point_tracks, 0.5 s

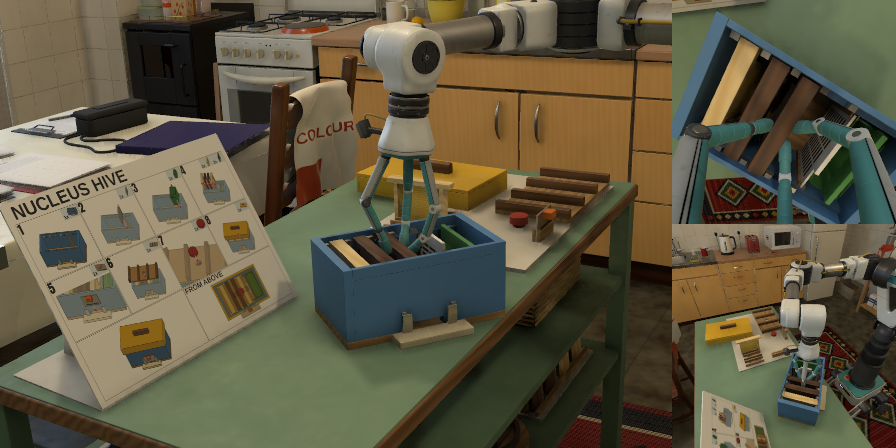R 100 34 1417, -3 95 30, 94 -8 34, 21, tips 0 -20 199, 12 9 200, -13 9 200. Base. Camera 631, -5 -94 -34
0: (404.3, 168.7, 1.381)
1: (387.8, 246.3, 1.410)
2: (412.7, 244.0, 1.424)
3: (0.000, -0.020, 0.199)
4: (0.012, 0.009, 0.200)
5: (-0.013, 0.009, 0.200)
base: (0.000, 0.000, 0.000)

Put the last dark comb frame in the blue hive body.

0: (404.5, 168.7, 1.380)
1: (373.0, 247.7, 1.401)
2: (427.3, 242.6, 1.432)
3: (0.000, -0.025, 0.201)
4: (0.041, 0.026, 0.202)
5: (-0.041, 0.026, 0.202)
